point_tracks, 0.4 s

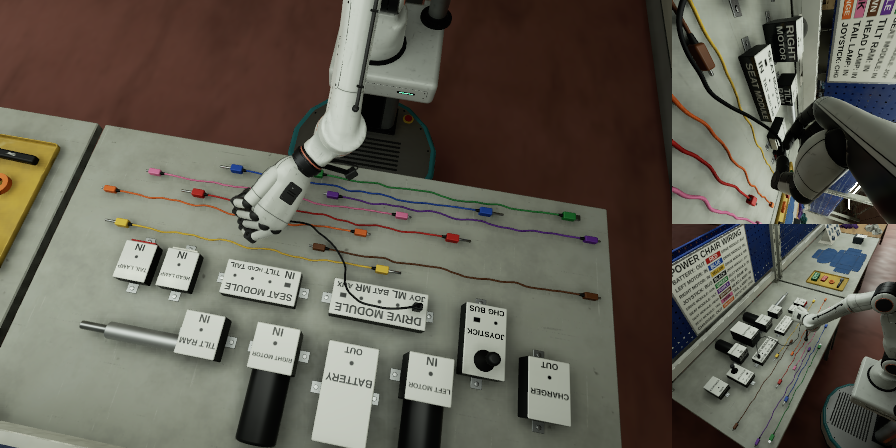R -203 -25 920, -75 8 66, -23 90 -38, 4, tips 24 48 154, 26 83 157, 9 64 89, -15 60 80, -31 60 72. Base. Camera 1790, 1 -37 -93
0: (279.2, 205.8, 0.841)
1: (245.0, 206.8, 0.924)
2: (241.6, 216.3, 0.915)
3: (0.024, 0.048, 0.154)
4: (0.026, 0.083, 0.157)
5: (0.009, 0.064, 0.089)
6: (-0.015, 0.060, 0.080)
7: (-0.031, 0.060, 0.072)
base: (0.000, 0.000, 0.000)

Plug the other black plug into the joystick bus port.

0: (291.7, 206.9, 0.769)
1: (265.7, 207.4, 0.870)
2: (261.0, 215.4, 0.863)
3: (0.026, 0.065, 0.147)
4: (0.029, 0.067, 0.148)
5: (0.009, 0.064, 0.090)
6: (-0.015, 0.061, 0.080)
7: (-0.030, 0.059, 0.073)
